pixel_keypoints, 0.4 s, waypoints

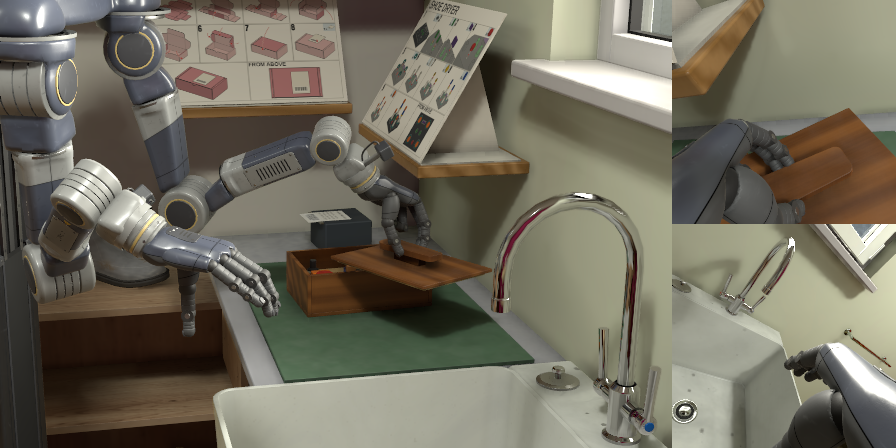R -136 117 1393, 33 92 19, 93 -29 -23, 96, tips 15 -12 123, 21 106 124, 4 106 125, -13 107 122, -28 104 102. L 130 39 1925, 20 98 1, -78 17 -61, 33, tips 15 -23 124, 23 -70 125, 7 -70 126, -10 -42 57, -22 -41 51. Base. Camera 1557, 1 -96 -27

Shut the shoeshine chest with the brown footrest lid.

R361505500353652500435616500 L539423518551522523562514522t504462485i499518495m499521492r500500500l500500500 B500500500
